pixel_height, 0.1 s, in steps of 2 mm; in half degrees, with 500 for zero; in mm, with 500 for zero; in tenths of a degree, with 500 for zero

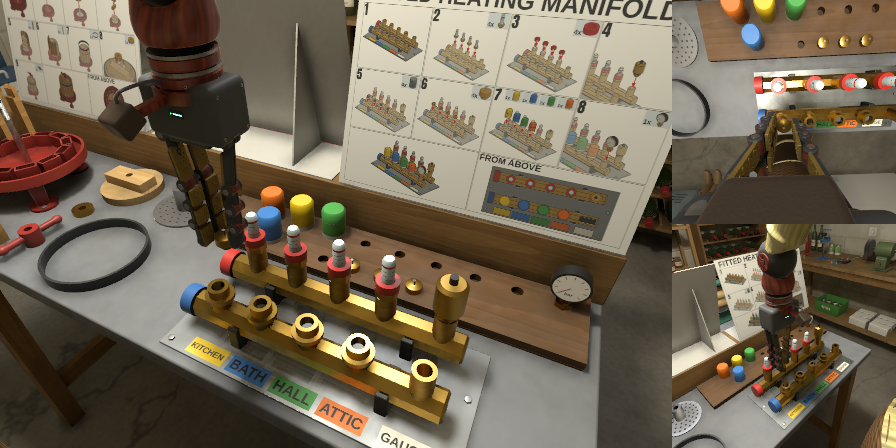R -138 307 403, 0 100 1, 89 0 -46, 23. Base. Camera 1322, -1 60 80, 100 2 0

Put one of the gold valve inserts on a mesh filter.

R211254492500500501487
